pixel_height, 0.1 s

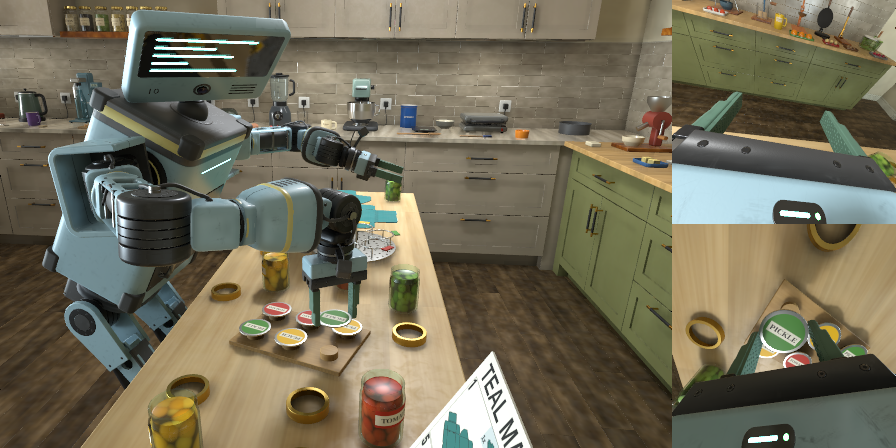R 2 454 802, 0 100 0, -92 0 -40, 65. L 182 302 1339, 95 27 -14, -15 0 -99, 110. Base. Camera 553, 0 32 95, 100 -1 0

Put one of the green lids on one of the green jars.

R346286145499500501496 L397173250500500500500 B500500500
